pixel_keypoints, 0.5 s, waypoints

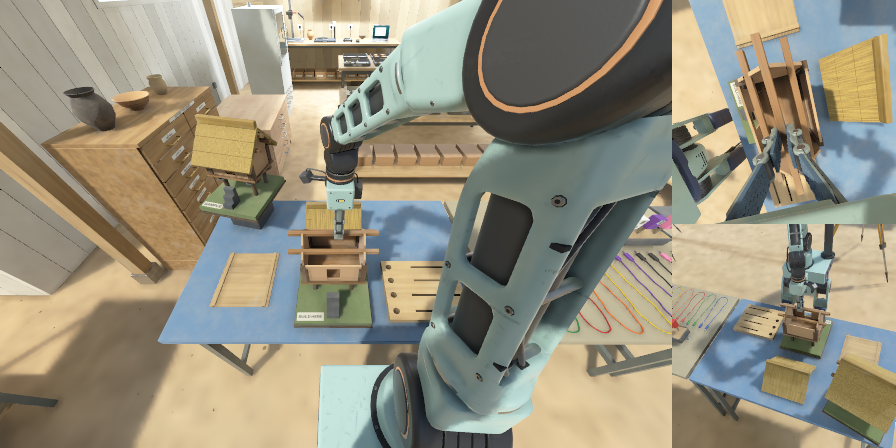R 8 19 630, -1 68 73, -1 -73 68, 10. Base. Head 0 47. Camera 721, 0 -69 -73

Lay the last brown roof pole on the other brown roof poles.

R503461503502517495502500509 B500500500
